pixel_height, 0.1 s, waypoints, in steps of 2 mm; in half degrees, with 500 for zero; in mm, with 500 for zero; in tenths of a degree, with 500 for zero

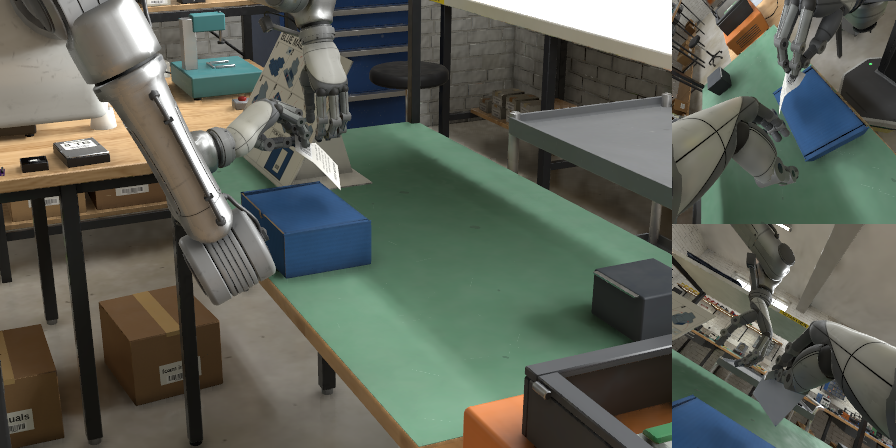R -76 489 1746, 68 51 52, 43 -86 28, 0, tips 18 48 132, 26 55 135, 6 56 133, -12 49 129. L -44 502 1888, -11 97 23, -40 -26 88, 50, tips 13 -18 134, 25 -84 136, 7 -84 135, -12 -85 132. Base. Camera 1477, -1 35 94, 100 2 0

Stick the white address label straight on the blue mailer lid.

R294141491499483496500t492523489i494480489m500497498r500501500 L315124488499500500501t500500500i500500500m500500501r500500500 B500500500
